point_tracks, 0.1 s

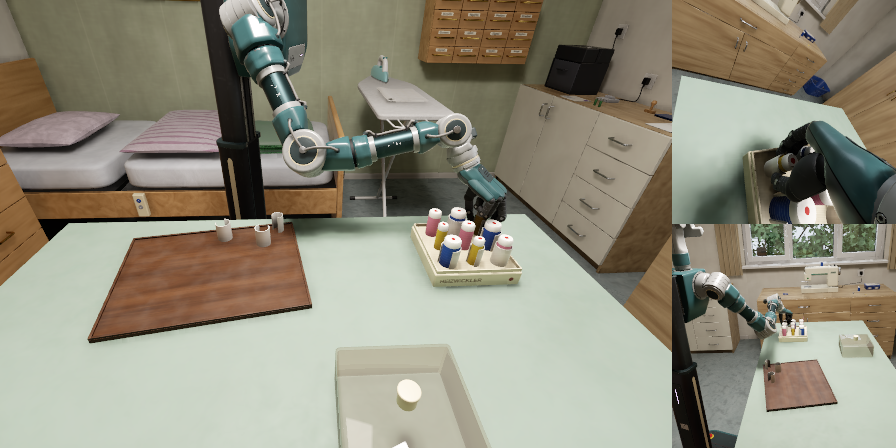R 340 -9 802, -2 85 53, 82 33 -48, 22, tips 15 29 124, 23 66 125, 6 65 125, -10 43 56, -22 42 51. Base. Camera 487, 3 -84 -54
0: (492.2, 172.2, 0.738)
1: (469.6, 216.3, 0.812)
2: (487.6, 221.9, 0.792)
3: (0.015, 0.029, 0.124)
4: (0.023, 0.066, 0.125)
5: (0.006, 0.065, 0.125)
6: (-0.010, 0.043, 0.056)
7: (-0.022, 0.042, 0.051)
base: (0.000, 0.000, 0.000)

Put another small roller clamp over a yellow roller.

0: (492.1, 172.7, 0.739)
1: (472.5, 217.7, 0.809)
2: (484.1, 221.4, 0.796)
3: (0.015, 0.039, 0.122)
4: (0.023, 0.061, 0.124)
5: (0.006, 0.060, 0.124)
7: (-0.021, 0.042, 0.051)
